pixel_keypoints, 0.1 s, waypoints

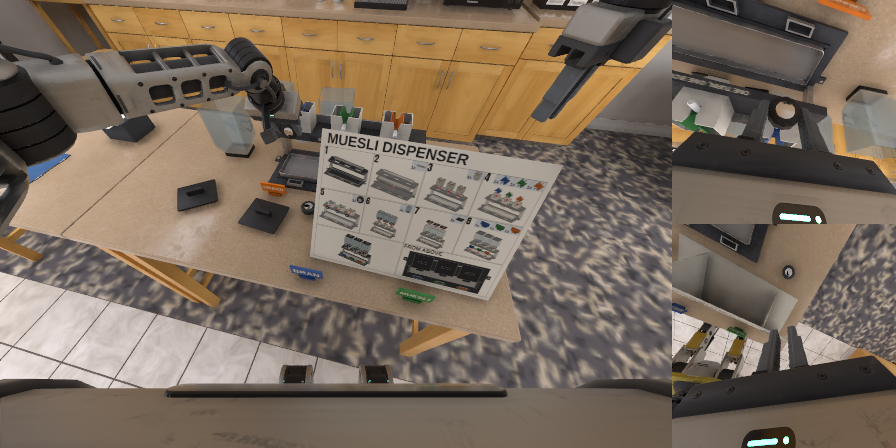R 330 -177 349, 0 58 81, 90 -36 25, 12. L -121 -245 580, 12 8 99, -98 -16 13, 40. Base. Head 0 54. Camera 1292, 0 -58 -81

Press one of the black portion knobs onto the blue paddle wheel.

R791171499703333500716326500 L436315510445356507463359509 B500500500
